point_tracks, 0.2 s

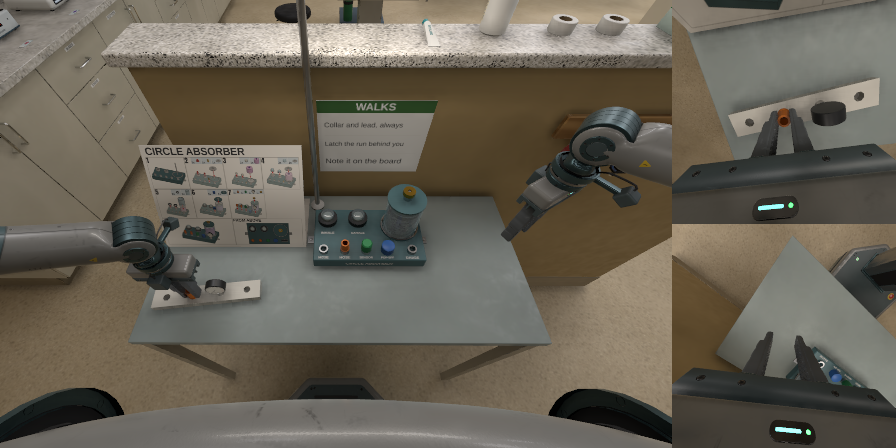R 412 13 649, 0 57 82, -87 41 -28, 41. L -379 178 743, 0 57 82, 100 0 0, 21. Base. Head 0 55. Camera 750, 0 -57 -82
0: (547.6, 194.7, 0.550)
1: (524.3, 223.4, 0.658)
2: (505.9, 234.5, 0.640)
10: (168.0, 270.9, 0.645)
11: (197.7, 291.0, 0.743)
12: (182.2, 291.0, 0.743)
base: (0.000, 0.000, 0.000)
head: (0.002, 0.959)

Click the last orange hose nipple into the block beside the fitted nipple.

0: (547.7, 194.7, 0.550)
1: (524.3, 223.5, 0.657)
2: (505.9, 234.5, 0.640)
10: (165.3, 266.0, 0.631)
11: (194.3, 287.1, 0.729)
12: (181.7, 287.1, 0.729)
